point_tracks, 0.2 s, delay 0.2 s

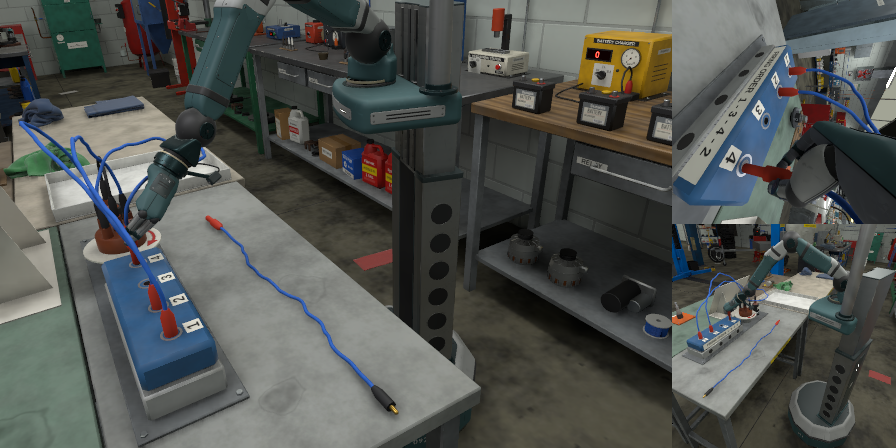R -383 22 950, -65 67 36, 6 52 -85, 6, tips 13 31 124, 15 60 125, 7 45 62. Base. Camera 1414, -5 -89 -45
0: (164.6, 190.6, 0.906)
1: (132.8, 231.1, 0.961)
2: (128.8, 238.6, 0.938)
3: (0.013, 0.031, 0.124)
4: (0.015, 0.060, 0.125)
5: (0.007, 0.045, 0.062)
base: (0.000, 0.000, 0.000)

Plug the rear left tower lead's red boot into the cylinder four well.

0: (164.1, 188.5, 0.905)
1: (132.2, 229.9, 0.957)
2: (129.1, 235.7, 0.940)
3: (0.017, 0.061, 0.112)
4: (0.021, 0.033, 0.112)
